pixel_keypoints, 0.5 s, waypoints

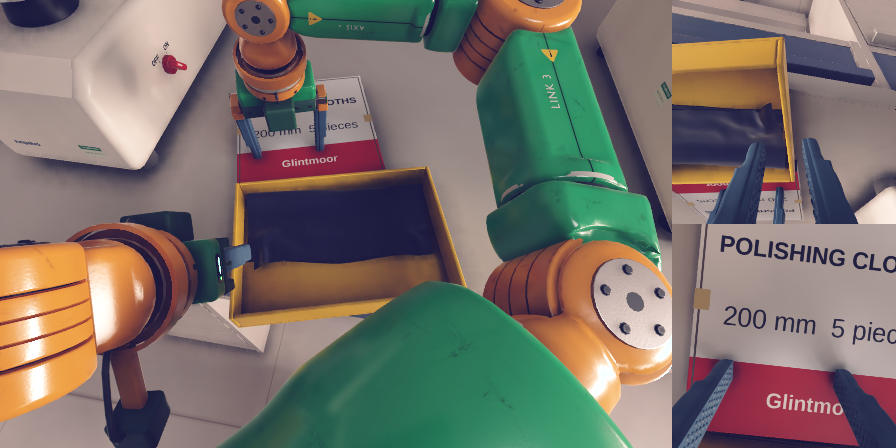R -69 -112 483, -3 31 95, 99 -14 8, 79. L -116 33 345, 0 -1 100, -99 13 1, 29. Camera 1199, 0 -50 -87

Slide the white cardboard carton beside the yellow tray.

R437290490413386491485371492 L323571505362548504407539503
